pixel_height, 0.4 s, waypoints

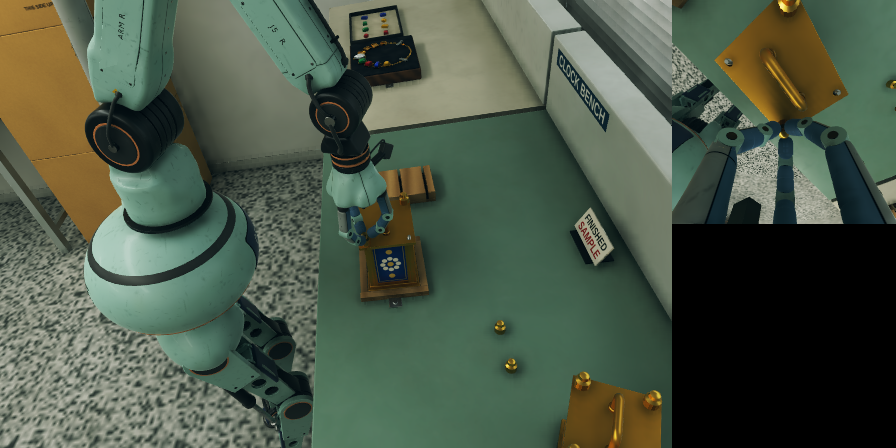R -54 600 636, -1 100 0, 39 0 -92, 10, tips 0 -13 146, 12 3 145, -10 8 146. Base. Camera 755, -11 66 74, 99 17 0

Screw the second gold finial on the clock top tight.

R363234149500498500517t500492500i506508501m492503500 B500500500
